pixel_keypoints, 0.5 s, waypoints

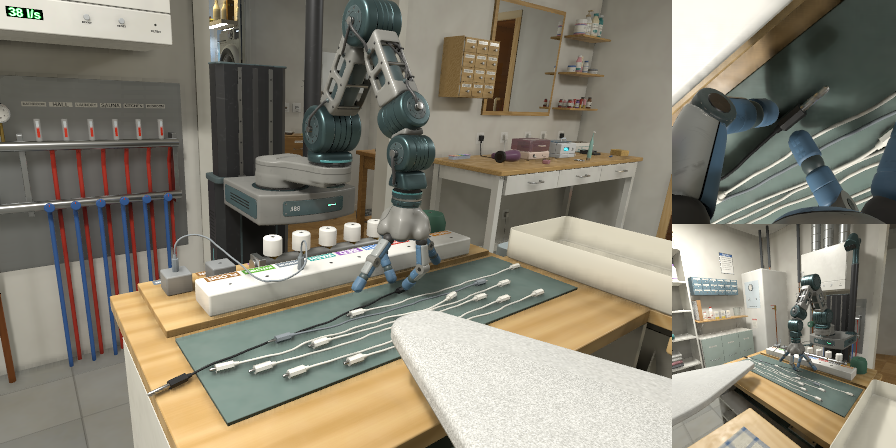R 132 114 933, -4 96 28, 67 23 -71, 20, tips 0 -20 157, 124 0 138, 0 19 157, -124 0 138. Base. Camera 1180, 4 -96 -28

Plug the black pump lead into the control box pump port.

R567508503554585505571595500t500499500i500500500m500500500r500500500 B500500500
